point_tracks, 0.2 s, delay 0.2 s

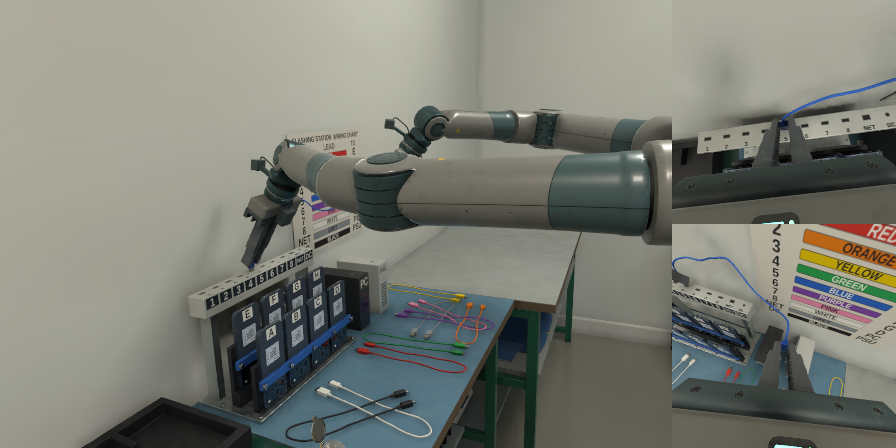R 92 -63 1329, -57 74 35, 30 -21 93, 12. L -190 77 1106, -41 80 44, 49 -21 84, 16. Base. Camera 566, -5 -98 -21
0: (396.4, 165.1, 1.287)
1: (367.6, 200.8, 1.314)
2: (370.4, 198.8, 1.344)
10: (269.3, 214.1, 1.054)
11: (255.4, 255.1, 1.121)
12: (245.2, 259.4, 1.091)
base: (0.000, 0.000, 0.000)

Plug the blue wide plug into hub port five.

0: (395.9, 165.4, 1.287)
1: (367.7, 200.7, 1.320)
2: (369.5, 199.5, 1.339)
10: (271.3, 224.2, 1.055)
11: (253.4, 264.0, 1.118)
12: (247.8, 266.5, 1.101)
